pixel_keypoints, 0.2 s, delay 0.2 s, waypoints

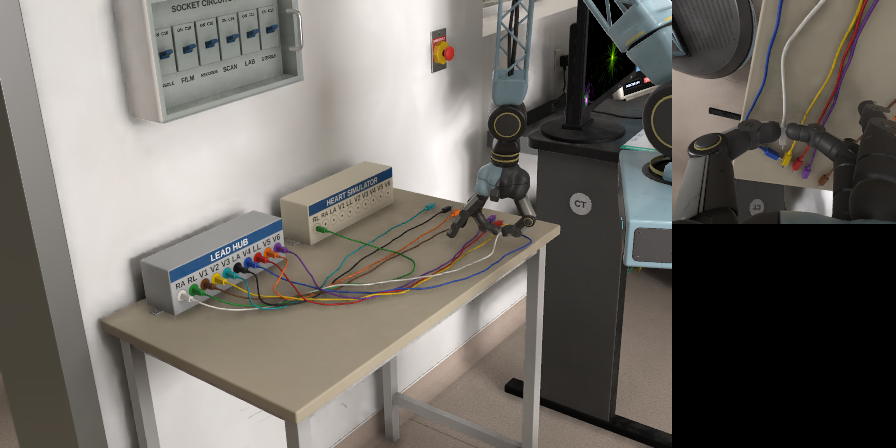R 371 22 1899, 3 89 46, -91 -16 38, 5, tips 0 -16 157, 30 104 172, 0 12 159, -30 99 175. Base. Camera 799, -6 -92 -38

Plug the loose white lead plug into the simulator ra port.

R630421501627495501619494496t500512493i500494503m500479487r500497502 B500500500
